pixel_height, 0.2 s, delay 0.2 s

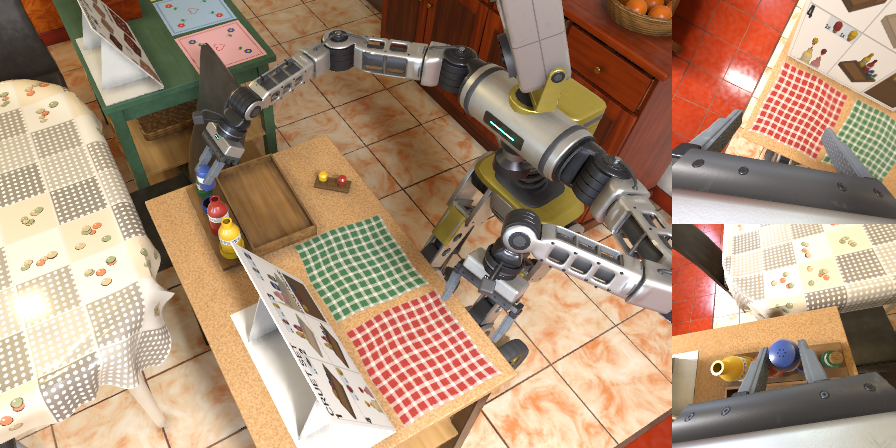R -318 1007 966, -55 76 -34, -53 0 85, 39. L 262 948 543, -25 94 -23, -68 0 73, 110. Base. Camera 1181, 0 78 63, 100 0 0

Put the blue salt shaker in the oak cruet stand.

R205187099500505500490 L471313233 B500500500
